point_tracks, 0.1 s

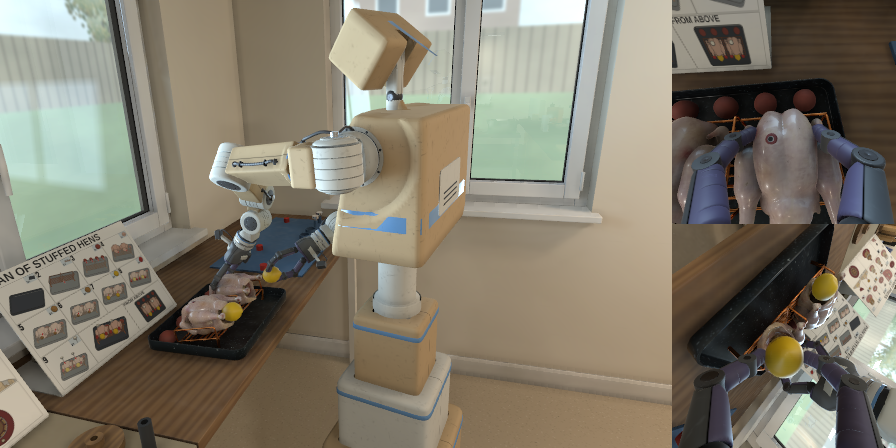R -178 142 1299, -81 59 -9, -33 -57 -76, 38, tips 0 -27 145, 0 27 146. L -336 166 1320, -51 75 42, 29 -32 90, 61, tips 0 40 145, 0 -38 146. Base. Camera 659, -3 -95 -32
0: (307.2, 247.8, 1.309)
1: (277.9, 277.0, 1.321)
2: (269.2, 267.3, 1.277)
3: (0.000, -0.027, 0.145)
4: (0.000, 0.027, 0.146)
10: (237.8, 249.9, 1.270)
11: (227.7, 273.7, 1.357)
12: (213.5, 285.5, 1.284)
13: (0.000, 0.040, 0.145)
14: (0.000, -0.038, 0.146)
base: (0.000, 0.000, 0.000)

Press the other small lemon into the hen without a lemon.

0: (301.9, 256.3, 1.306)
1: (271.5, 284.6, 1.311)
2: (265.0, 277.6, 1.278)
3: (0.000, 0.001, 0.134)
4: (0.000, -0.016, 0.125)
10: (238.1, 250.4, 1.270)
11: (226.9, 275.4, 1.350)
12: (215.2, 285.0, 1.290)
13: (0.000, 0.006, 0.136)
14: (0.000, 0.009, 0.128)
